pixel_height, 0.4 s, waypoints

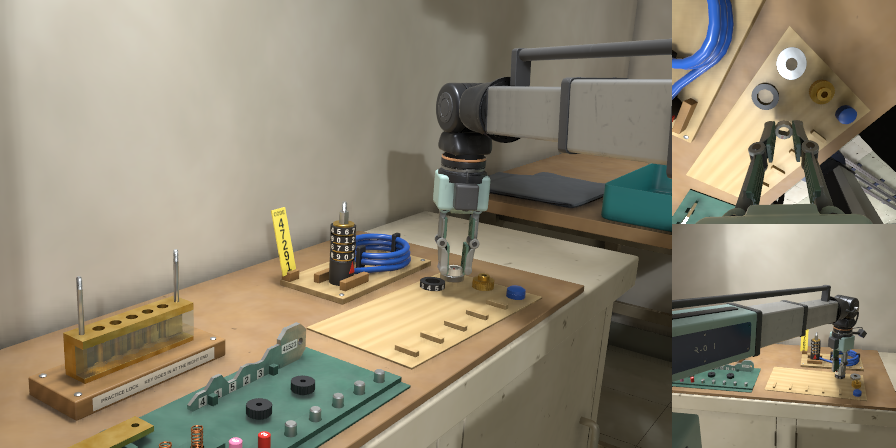R 190 358 1105, 0 100 0, 100 0 3, 21. Base. Camera 412, 1 27 96, 100 -4 0

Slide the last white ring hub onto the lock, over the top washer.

R406219115500422500492 B501500500
